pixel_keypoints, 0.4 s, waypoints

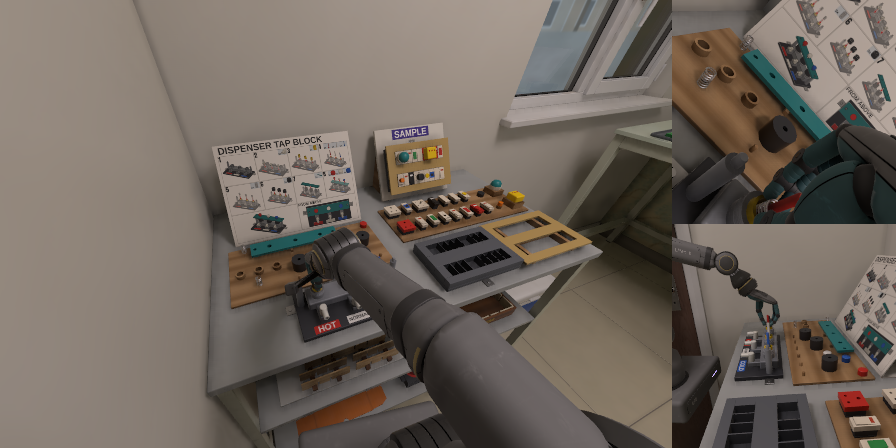R -45 132 574, 0 79 62, -34 -58 74, 9, tips 13 27 105, 18 49 105, 4 48 105. Camera 539, 0 -79 -62

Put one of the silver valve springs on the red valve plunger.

R476526498482594494477576502t500498500i500502500m500502500
